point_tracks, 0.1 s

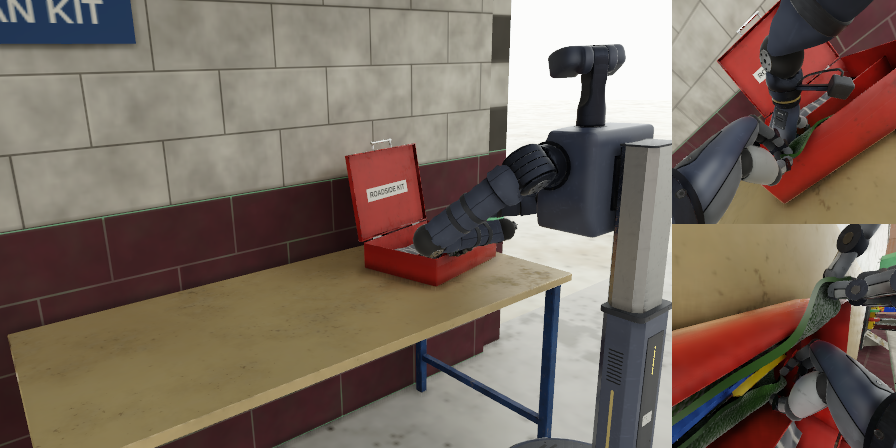R 337 143 2001, -38 64 67, -40 54 -74, 18, tips 15 24 125, 16 70 126, 6 43 74, -10 40 66, -22 39 60. L 420 101 1873, -27 77 58, 59 61 -53, 0, tips 16 -45 122, 20 -58 125, 4 -56 124, -13 -53 122, -28 -54 109. Base. Camera 697, -4 -97 -25
0: (442.9, 241.6, 1.920)
1: (427.8, 258.7, 2.015)
2: (424.9, 264.7, 1.987)
3: (0.015, 0.024, 0.125)
4: (0.016, 0.070, 0.126)
5: (0.006, 0.043, 0.074)
6: (-0.010, 0.040, 0.066)
7: (-0.022, 0.039, 0.060)
10: (471.1, 225.6, 1.804)
11: (458.6, 254.0, 1.868)
12: (454.5, 250.3, 1.879)
13: (0.016, -0.045, 0.122)
14: (0.020, -0.058, 0.125)
15: (0.004, -0.056, 0.124)
16: (-0.013, -0.053, 0.122)
17: (-0.028, -0.054, 0.109)
base: (0.000, 0.000, 0.000)

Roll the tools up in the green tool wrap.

0: (442.8, 242.2, 1.918)
1: (427.7, 259.2, 2.013)
2: (424.8, 265.3, 1.984)
3: (0.015, 0.023, 0.125)
4: (0.015, 0.070, 0.126)
5: (0.006, 0.043, 0.075)
7: (-0.021, 0.039, 0.060)
13: (0.016, -0.054, 0.118)
14: (0.020, -0.049, 0.122)
15: (0.004, -0.054, 0.123)
